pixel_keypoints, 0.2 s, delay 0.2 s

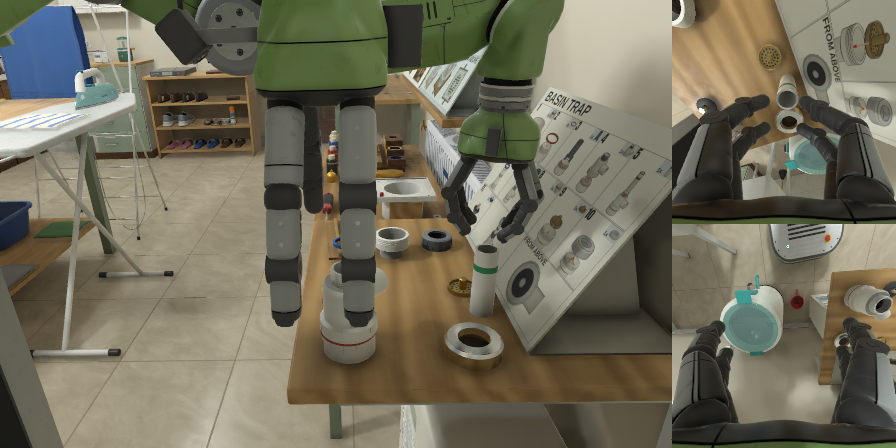R -3 8 306, 3 92 40, 5 -40 92, 126, tips 18 -74 147, 18 74 147, -18 74 147, -18 -74 147. L 198 -1 623, 0 91 40, 90 18 -41, 32, tips 18 24 147, 18 -24 147, -18 -24 147, -18 24 146. Base. Camera 394, -3 -92 -40

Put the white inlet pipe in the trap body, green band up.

R485219499484609500499459500 L664382517675519518631510513t500500499i500499500m500500500r500500500 B500500500
